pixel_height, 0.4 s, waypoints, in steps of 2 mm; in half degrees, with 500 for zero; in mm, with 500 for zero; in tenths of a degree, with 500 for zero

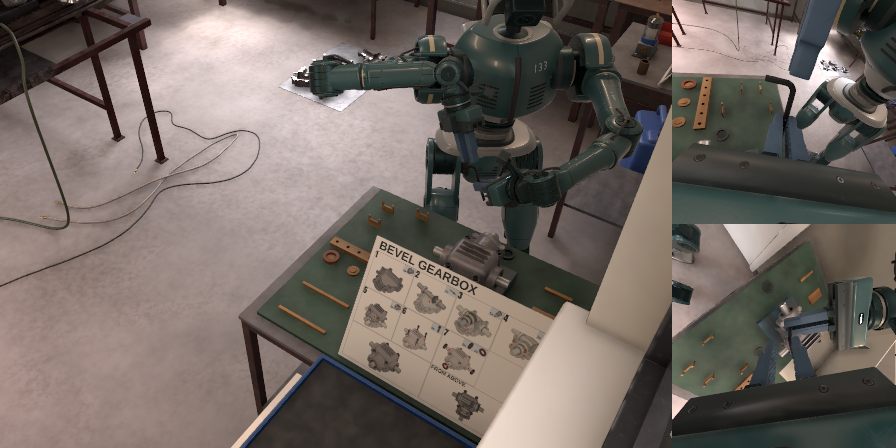R 307 999 1273, 27 87 -42, 49 -50 -72, 22. L 335 1055 1233, -47 54 70, 82 -4 57, 6. Base. Camera 2157, -1 69 72, 100 1 0

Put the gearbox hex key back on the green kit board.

R442160574509508487534 L508206544499467453494 B500500500
